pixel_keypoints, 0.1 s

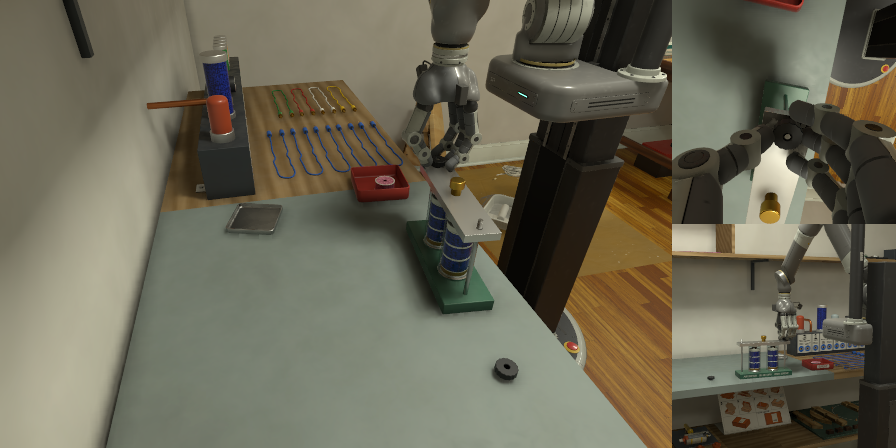R 197 -133 832, 2 83 56, 97 -16 20, 26, tips 0 -22 175, 30 13 176, 0 27 179, -30 14 176. Base. Camera 548, -1 -83 -56

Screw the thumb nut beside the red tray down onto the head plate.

R608306502590399503608395502t500499500i500501500m500501500r500501500 B500500500
